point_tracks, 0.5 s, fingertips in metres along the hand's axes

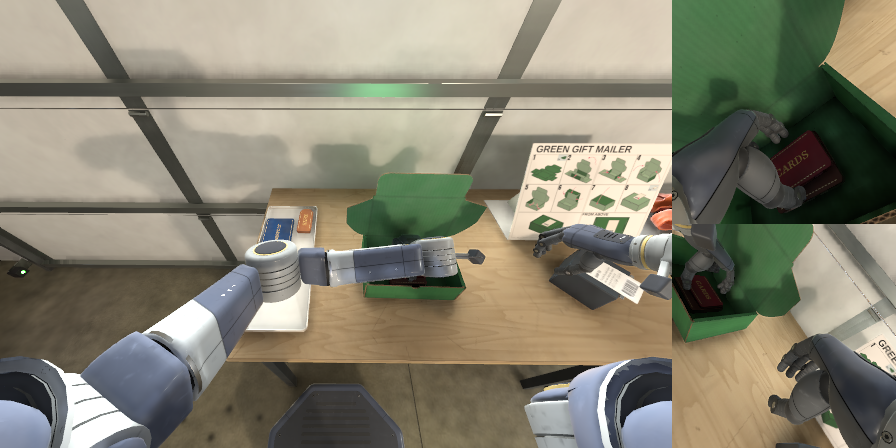R 491 84 534, -1 55 84, -47 -74 48, 33, tips 15 23 124, 21 71 125, 4 71 125, -13 71 122, -27 74 110. L 205 112 665, 0 66 75, -4 75 -66, 70, tips 15 -3 124, 24 -89 125, 6 -89 125, -10 -40 66, -21 -39 59. Base. Head 0 49. Camera 1400, 0 -66 -75
0: (599.9, 233.1, 0.434)
1: (560.5, 269.6, 0.521)
2: (539.3, 250.6, 0.547)
3 thumb: (0.015, 0.023, 0.124)
4 index: (0.021, 0.071, 0.125)
5 middle: (0.004, 0.071, 0.125)
6 ring: (-0.013, 0.071, 0.122)
7 little: (-0.027, 0.074, 0.110)
10: (418.5, 236.3, 0.575)
11: (409.9, 276.6, 0.635)
12: (404.6, 249.1, 0.695)
13 thumb: (0.015, -0.003, 0.124)
14 index: (0.024, -0.089, 0.125)
15 middle: (0.006, -0.089, 0.125)
16 ring: (-0.010, -0.040, 0.066)
17 little: (-0.021, -0.039, 0.059)
base: (0.000, 0.000, 0.000)
head: (0.001, 0.852)

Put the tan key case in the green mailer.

0: (600.0, 233.2, 0.434)
1: (560.6, 269.8, 0.521)
2: (539.3, 250.5, 0.547)
3 thumb: (0.015, 0.022, 0.124)
4 index: (0.021, 0.072, 0.126)
7 little: (-0.028, 0.074, 0.110)
10: (410.9, 230.4, 0.504)
11: (401.5, 276.1, 0.565)
12: (397.5, 246.0, 0.623)
13 thumb: (0.015, -0.004, 0.124)
14 index: (0.024, -0.088, 0.125)
15 middle: (0.006, -0.088, 0.125)
17 little: (-0.020, -0.039, 0.059)
head: (0.002, 0.851)
